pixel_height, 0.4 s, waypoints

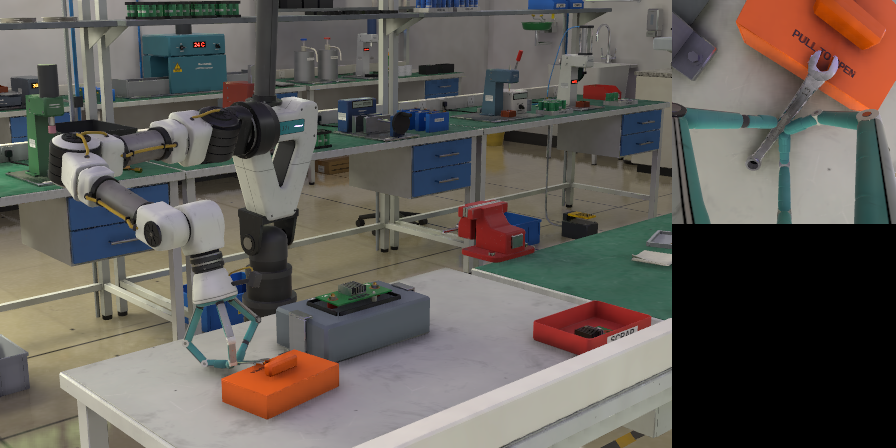R -191 672 1604, 21 96 -18, -65 0 -76, 8, tips 0 -16 167, 2 5 166, -8 5 165. Base. Camera 671, 0 23 97, 100 1 0

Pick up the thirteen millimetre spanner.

R233352048500500500492t500508496i496492497m502498498 B500500500
